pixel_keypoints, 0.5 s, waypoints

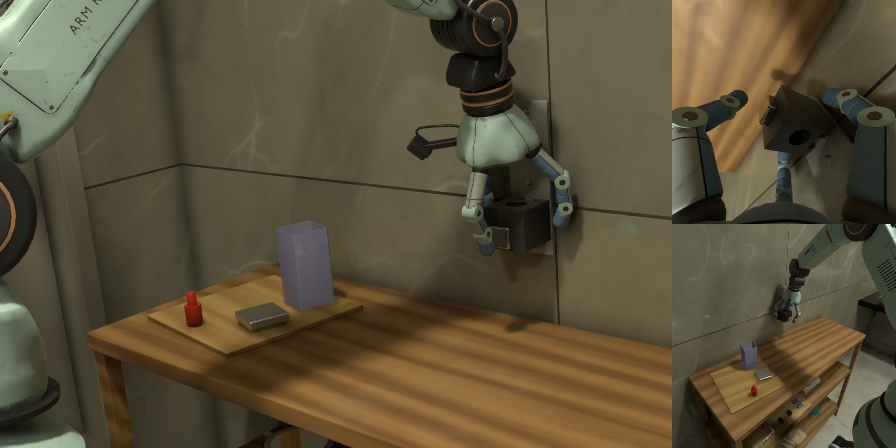R 210 0 1138, 24 88 40, 65 -45 61, 94, tips 0 -53 146, 49 28 147, -48 28 147. Base. Camera 448, -10 -96 -25

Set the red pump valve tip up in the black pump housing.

R647311485643479491685431479t500513500i488493500m511493500 B500500500
